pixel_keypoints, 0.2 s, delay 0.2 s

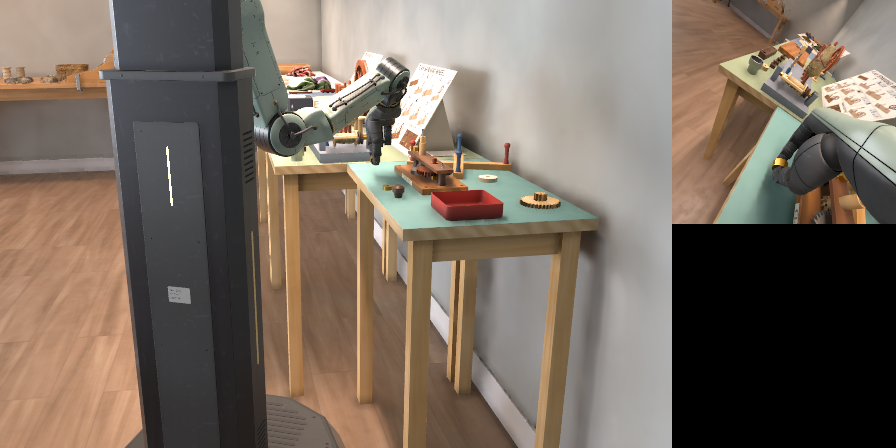R 108 -183 1837, 0 96 29, -9 -29 95, 0, tips 19 42 148, 22 66 150, 8 54 76, -14 52 67. Base. Camera 1216, -1 -96 -29

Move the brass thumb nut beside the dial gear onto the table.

R542350505542416504541414504t502514496i502486495m500500500r500500500 B500500500
